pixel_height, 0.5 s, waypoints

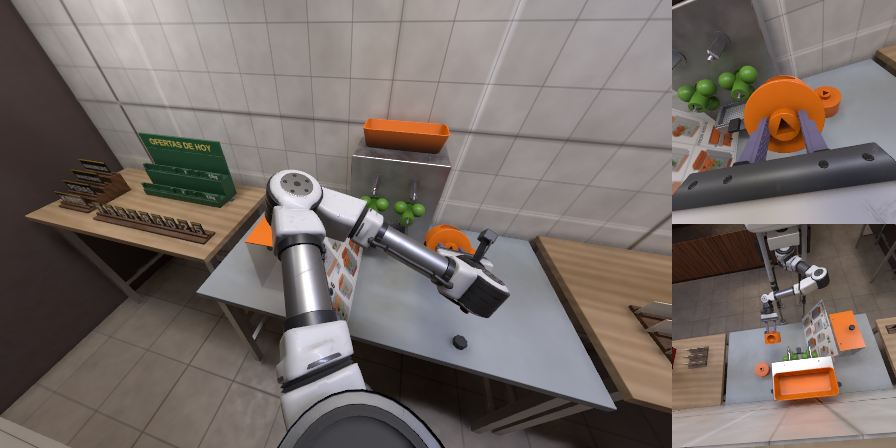R 307 445 411, 25 44 86, 95 4 -30, 40. Base. Camera 717, 0 65 76, 100 0 0

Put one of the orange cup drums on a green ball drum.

R413216328554498481489 B500500500
